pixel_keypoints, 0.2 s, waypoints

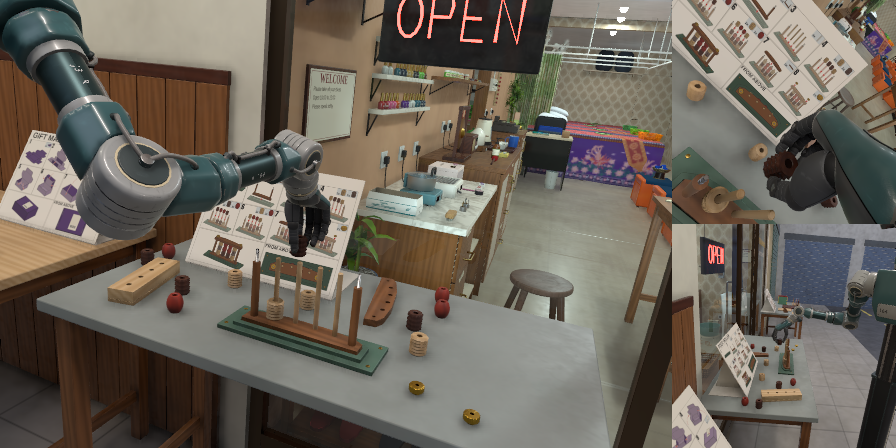R -76 37 1012, -8 95 30, 21 -28 94, 28, tips 15 26 124, 22 68 125, 4 69 125, -12 64 122, -28 66 110. Base. Camera 504, 9 -96 -28

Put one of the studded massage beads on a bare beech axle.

R469429449462524457466516445t501511498i500493498m500496499r500500500l500500500 B500500500
